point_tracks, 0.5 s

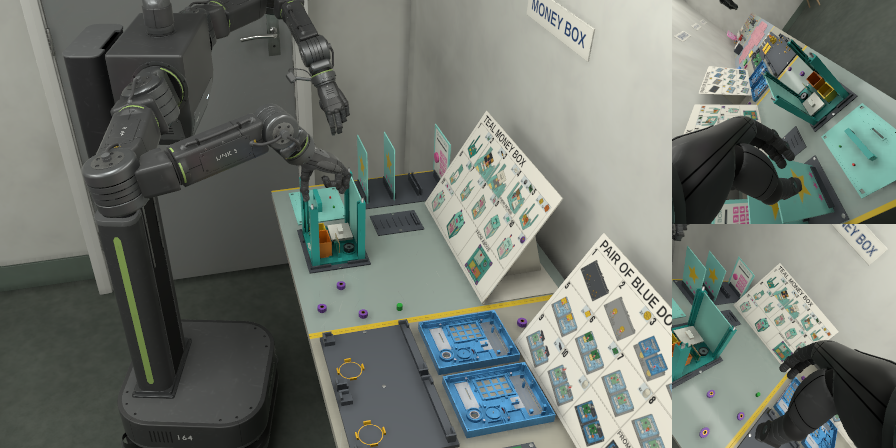R -25 -65 1444, 2 81 58, 90 -27 35, 61, tips 13 2 104, 20 77 105, 5 76 105, -9 34 55, -18 33 50. L -6 -253 1895, 16 73 67, -34 -60 73, 19, tips 12 -24 105, 20 -55 105, 6 -55 105, -8 -34 55, -18 -33 50. Base. Camera 1092, -2 -82 -58
0: (320.8, 137.6, 1.374)
1: (303.9, 195.7, 1.430)
2: (340.8, 185.6, 1.458)
3: (0.013, 0.002, 0.104)
4: (0.020, 0.077, 0.105)
5: (0.005, 0.076, 0.105)
6: (-0.009, 0.034, 0.055)
7: (-0.018, 0.033, 0.050)
10: (325.1, 87.9, 1.814)
11: (330.2, 123.1, 1.909)
12: (335.2, 130.4, 1.881)
13: (0.012, -0.024, 0.105)
14: (0.020, -0.055, 0.105)
15: (0.006, -0.055, 0.105)
16: (-0.008, -0.034, 0.055)
17: (-0.018, -0.033, 0.050)
base: (0.000, 0.000, 0.000)

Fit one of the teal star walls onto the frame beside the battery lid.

0: (320.7, 137.7, 1.374)
1: (303.9, 195.8, 1.430)
2: (340.7, 185.7, 1.458)
3: (0.013, 0.002, 0.105)
4: (0.020, 0.076, 0.105)
7: (-0.018, 0.033, 0.051)
10: (337.8, 89.2, 1.816)
11: (335.5, 125.7, 1.908)
12: (345.9, 131.2, 1.886)
15: (0.005, -0.055, 0.105)
